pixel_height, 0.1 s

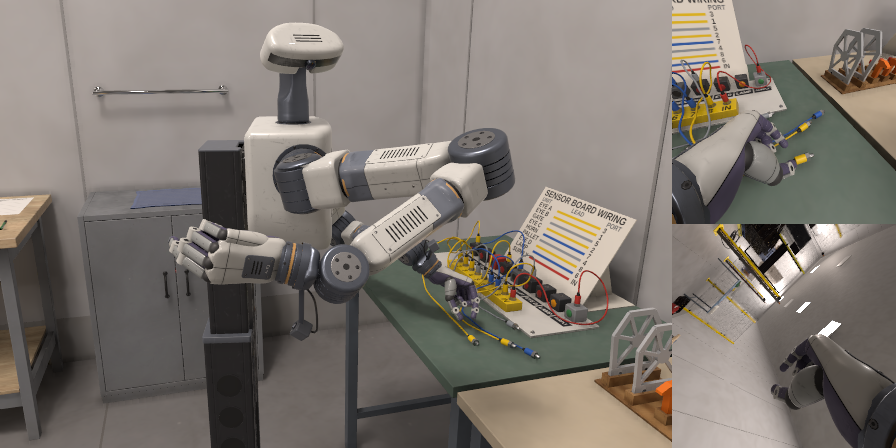R -209 257 774, -80 -25 55, -55 -8 -83, 12, tips 15 28 125, 15 66 125, 6 44 74, -10 40 66, -22 39 59. L 336 648 1353, 17 81 -56, -96 2 -27, 11, tips 15 -28 124, 15 -65 125, 7 -44 74, -10 -40 66, -22 -39 60. Base. Camera 710, 0 29 96, 100 0 0

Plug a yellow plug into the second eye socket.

R187240453500500500501t500500500i500500500m500500500r500500500l500500500 L463319047496498501501t500500500i499500500m500500500l500500500 B500500500
